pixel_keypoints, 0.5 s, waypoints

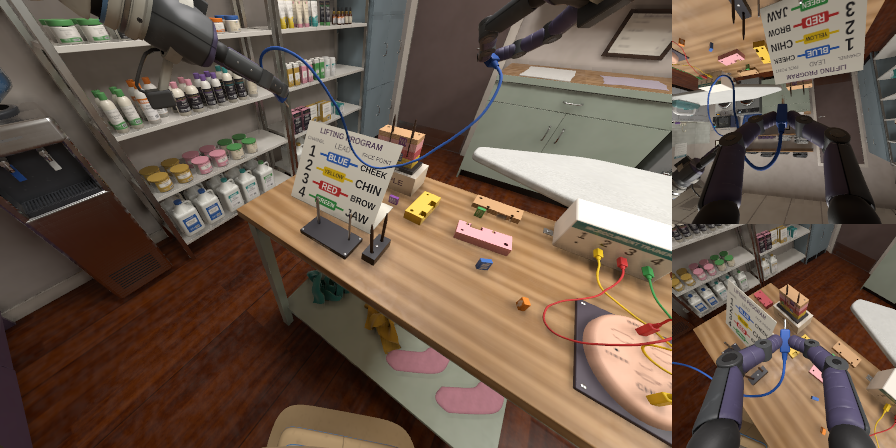R 213 -231 309, -12 -10 99, 99 -8 12, 5, tips 0 -10 145, 0 12 146. L -88 -199 333, 64 5 76, -62 -55 56, 5, tips 0 9 145, 0 -12 146. Base. Camera 460, 0 -73 -69

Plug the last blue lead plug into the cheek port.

R754164606649280572661280567t500512495i500481491 L327193488425279486431282494t500474485i500540473
